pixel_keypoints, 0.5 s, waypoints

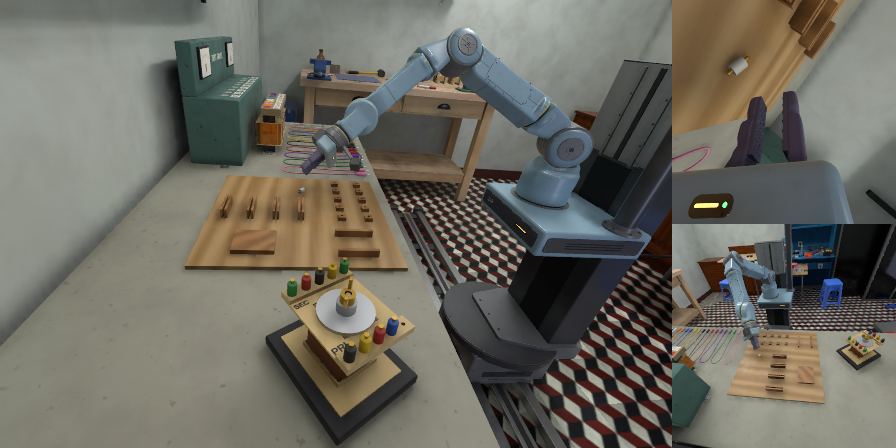R -74 -144 809, -72 68 -12, -4 -22 -98, 18. Base. Camera 377, 9 -86 -51

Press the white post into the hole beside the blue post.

R493356494466416503474419511 B500500500
